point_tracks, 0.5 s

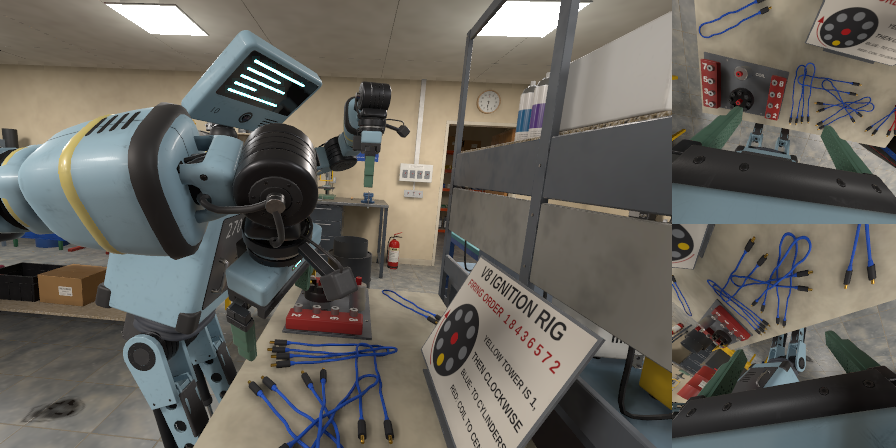R -75 114 423, -12 75 65, -46 54 -71, 110. L 83 -109 848, -6 98 16, -8 16 -98, 110. Base. Camera 455, 5 -99 -16
0: (277.0, 245.0, 0.345)
1: (303.4, 278.0, 0.469)
2: (243.8, 352.1, 0.377)
10: (370.4, 132.9, 0.828)
11: (367.5, 181.6, 0.784)
12: (366.6, 179.9, 0.912)
base: (0.000, 0.000, 0.000)

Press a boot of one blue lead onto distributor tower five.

0: (316.5, 270.1, 0.385)
1: (320.9, 287.3, 0.513)
2: (272.3, 356.9, 0.422)
10: (370.4, 133.3, 0.828)
11: (367.5, 182.0, 0.784)
12: (366.6, 180.3, 0.912)
